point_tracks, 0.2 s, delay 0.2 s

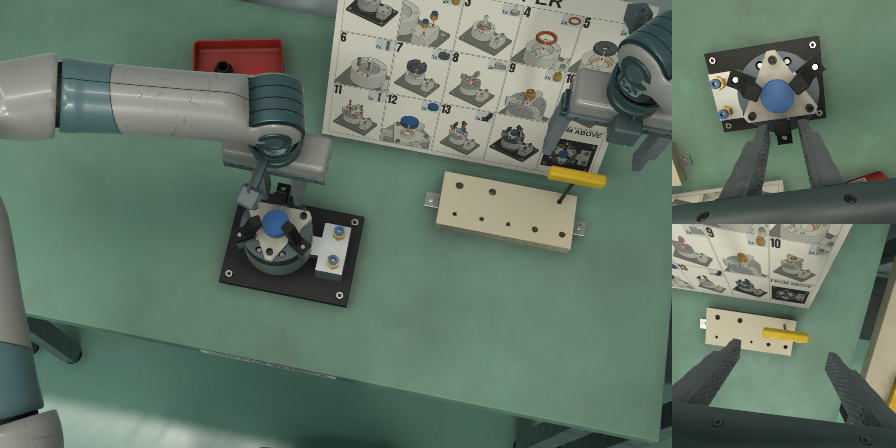R 334 -94 1212, -1 32 95, 98 19 -5, 105. L -74 -44 1286, -1 31 95, -98 -19 5, 36. Base. Camera 1328, 1 -32 -95
0: (621.0, 110.6, 1.098)
1: (545.2, 141.6, 1.215)
2: (641.0, 159.4, 1.209)
10: (277.1, 157.6, 1.173)
11: (261.4, 187.0, 1.288)
12: (301.0, 194.7, 1.285)
base: (0.000, 0.000, 0.000)

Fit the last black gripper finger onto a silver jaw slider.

0: (620.9, 110.4, 1.099)
1: (545.1, 141.4, 1.216)
2: (640.9, 159.2, 1.210)
10: (276.0, 147.1, 1.142)
11: (260.0, 178.5, 1.257)
12: (300.6, 186.4, 1.254)
